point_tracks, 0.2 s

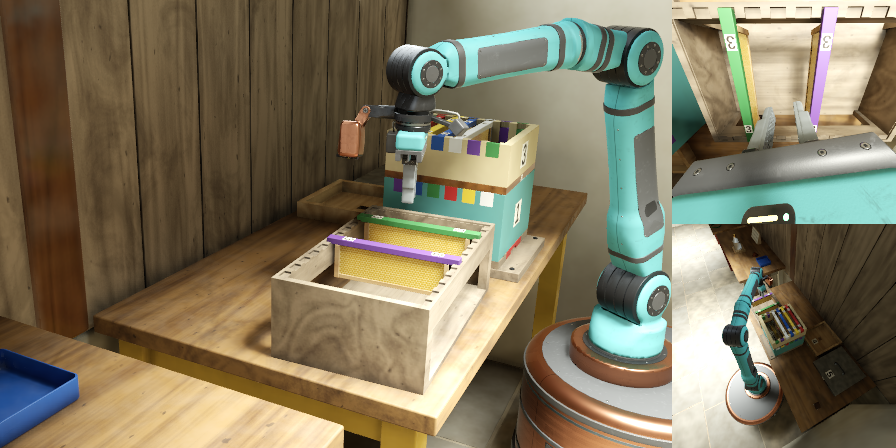R 134 -56 1338, -3 95 32, -19 31 -93, 27. Camera 609, 3 -95 -32
0: (411.8, 128.5, 1.299)
1: (409.0, 189.3, 1.360)
2: (406.5, 196.3, 1.316)

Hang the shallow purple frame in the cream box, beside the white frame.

0: (399.9, 149.6, 1.268)
1: (399.8, 211.2, 1.328)
2: (392.6, 218.6, 1.286)
